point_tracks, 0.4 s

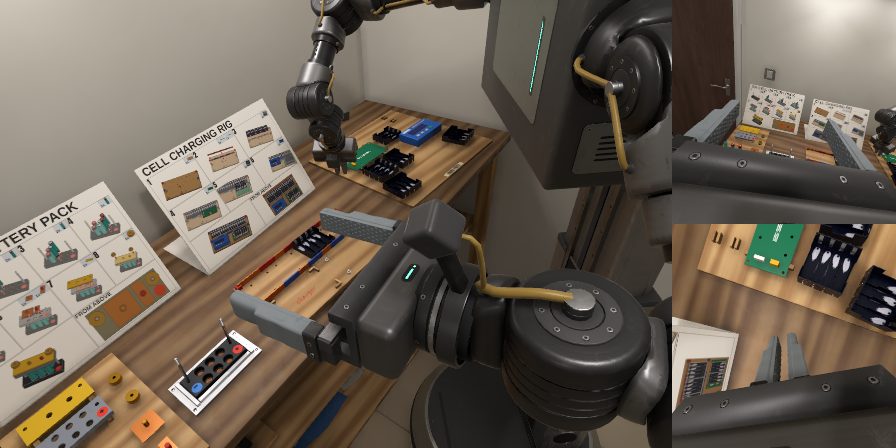R 14 -153 1229, 18 41 89, 98 4 -22, 10. L -34 30 371, -83 -22 51, 54 -54 65, 110. Base. Camera 759, -10 -77 -63
0: (332.2, 143.3, 1.122)
1: (334.9, 168.0, 1.232)
2: (345.5, 168.1, 1.226)
10: (428.6, 302.8, 0.310)
11: (335.6, 217.7, 0.414)
12: (242.2, 310.3, 0.329)
base: (0.000, 0.000, 0.000)

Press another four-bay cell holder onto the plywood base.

0: (342.1, 129.8, 1.169)
1: (350.0, 154.4, 1.277)
2: (359.3, 156.1, 1.264)
10: (428.8, 301.9, 0.311)
11: (335.8, 217.1, 0.414)
12: (242.5, 309.5, 0.329)
